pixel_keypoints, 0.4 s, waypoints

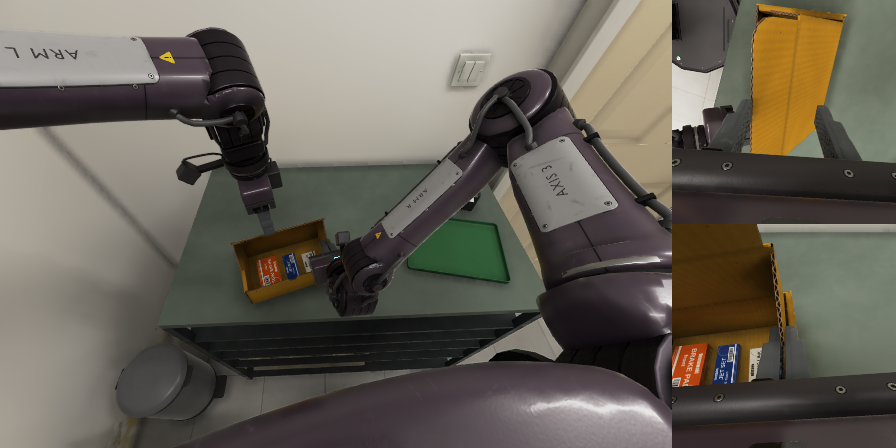R -25 52 667, -28 -38 88, 95 -22 21, 2. L -140 -17 531, 0 61 79, -35 -74 57, 60. Base. Head -16 52. Camera 669, 0 -61 -79

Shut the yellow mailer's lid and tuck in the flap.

R502568501486531503491529501 L412416500424465500432509500 B500500500
